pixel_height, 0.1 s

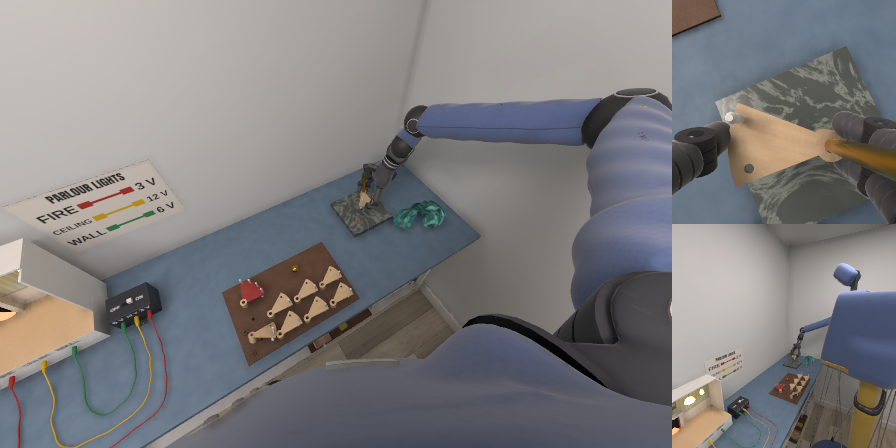R 112 793 691, -40 92 -6, -7 3 100, 77, tips 0 -51 176, 15 46 178, -15 51 178. Base. Head -14 54. Camera 933, 0 82 58, 100 0 0

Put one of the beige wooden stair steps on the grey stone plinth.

R363204093501500501485t500511499i500495499m500489499
